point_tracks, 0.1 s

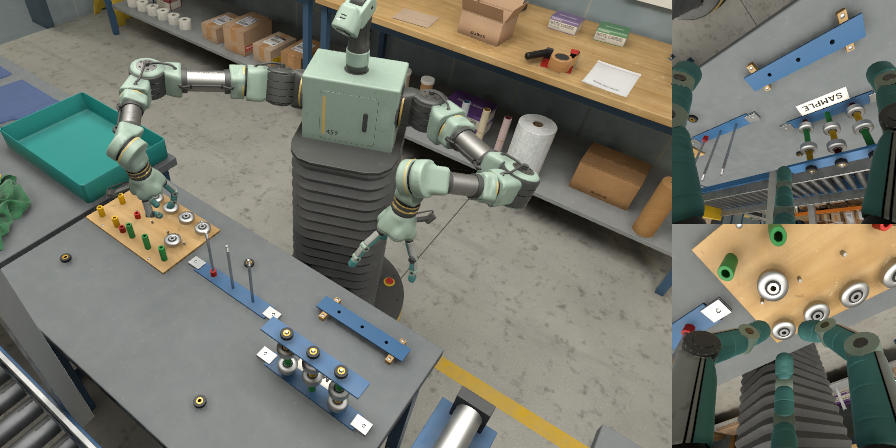R -486 -46 1420, 7 57 82, 11 -82 56, 29, tips 0 -22 147, 19 12 147, -19 11 147. L 112 80 1212, -24 74 62, 79 52 -32, 142, tips 0 82 147, 71 -41 147, -71 -41 147. Base. Camera 1136, 5 -71 -70
0: (144.3, 179.1, 1.321)
1: (157.8, 213.7, 1.406)
2: (163.1, 199.5, 1.433)
3: (0.000, -0.022, 0.147)
4: (0.019, 0.012, 0.147)
5: (-0.019, 0.011, 0.147)
10: (398.3, 219.0, 1.137)
11: (410.7, 275.9, 1.186)
12: (354.9, 238.7, 1.238)
13: (0.000, 0.082, 0.147)
14: (0.071, -0.041, 0.147)
15: (-0.071, -0.041, 0.147)
base: (0.000, 0.000, 0.000)

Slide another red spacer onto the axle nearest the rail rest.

0: (136.1, 174.7, 1.370)
1: (147.7, 210.3, 1.449)
2: (151.4, 197.4, 1.479)
4: (0.020, 0.012, 0.147)
10: (398.1, 218.9, 1.137)
11: (410.6, 275.7, 1.186)
12: (354.7, 238.6, 1.238)
